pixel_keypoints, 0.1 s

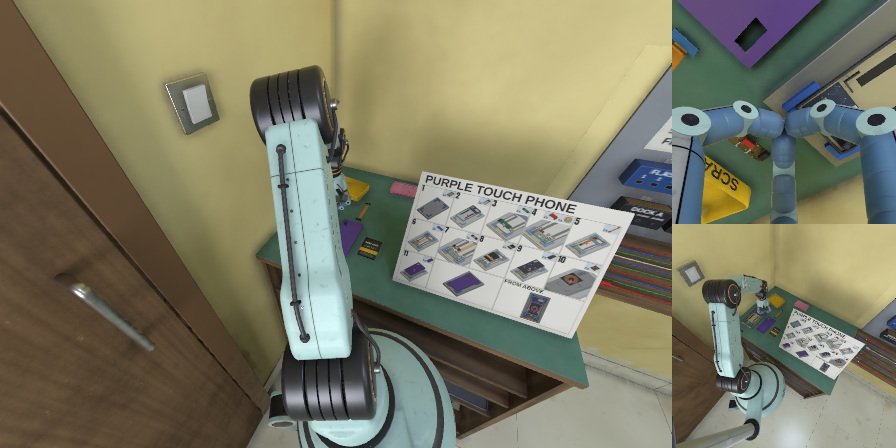R -10 -51 880, 2 70 71, -99 -8 10, 3, tips 0 -9 133, 8 5 133, -9 5 133. Base. Head -97 43. Camera 599, 0 -73 -68

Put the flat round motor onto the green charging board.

R486446458491489464486488463t500503498i495497496m505497496 B500500500
